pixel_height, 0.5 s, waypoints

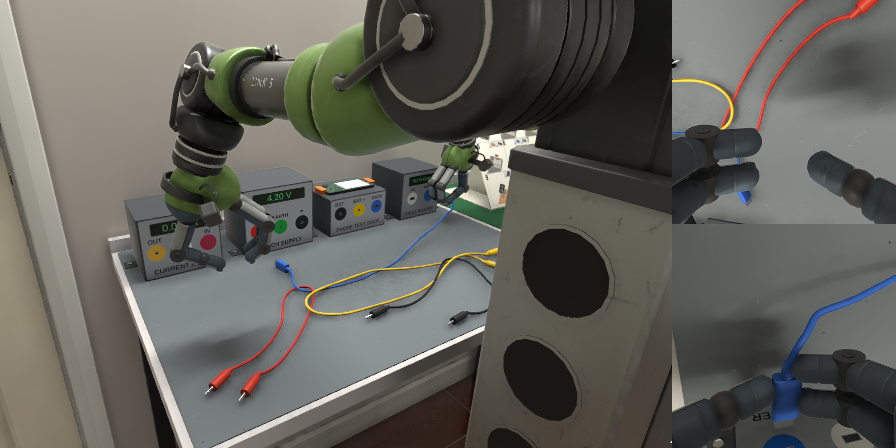R 259 350 983, -23 96 -13, -73 -26 -63, 10, tips 0 -13 128, 12 13 130, -12 14 130. L -130 280 539, 27 95 16, -92 31 -25, 26, tips 0 22 129, 12 -21 131, -12 -21 131. Base. Camera 392, 1 38 93, 100 -1 0

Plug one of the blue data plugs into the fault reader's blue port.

R441203042500500500490t500506497i500497498m500494498 L236262112500500500501t500500500i500500500m500500500 B500500500
